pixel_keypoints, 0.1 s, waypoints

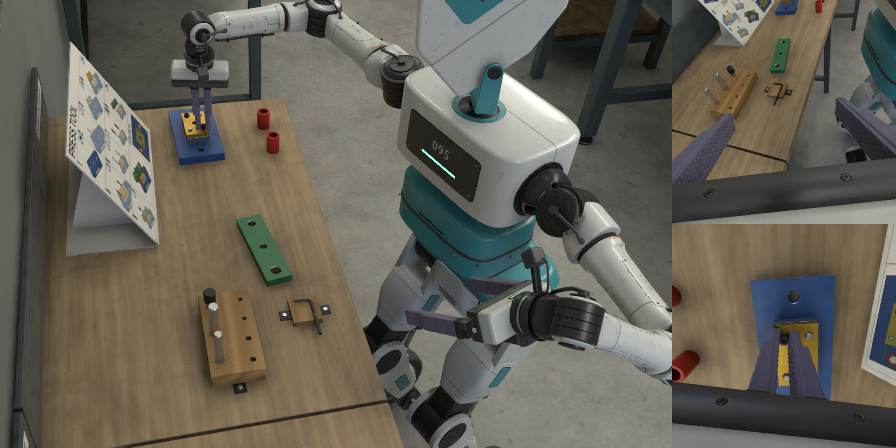R -323 -244 1947, -7 73 68, -100 0 -9, 12. L 175 122 1274, -56 -3 83, 79 -32 53, 128. Base. Camera 1220, 6 -73 -68

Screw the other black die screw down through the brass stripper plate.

R365288500371351498364348502 L662625500 B500500500
